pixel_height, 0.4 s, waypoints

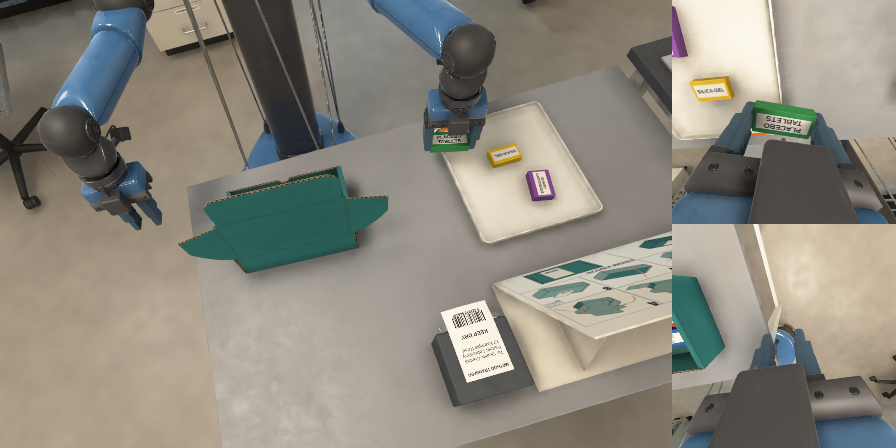R -420 693 352, 3 99 -14, -98 0 -21, 28. L 150 717 503, 1 100 0, -100 1 2, 73. Base. Camera 805, -9 90 42, 100 10 0

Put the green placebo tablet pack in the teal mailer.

R145217112500500500500 L375172116499483501494 B500500500
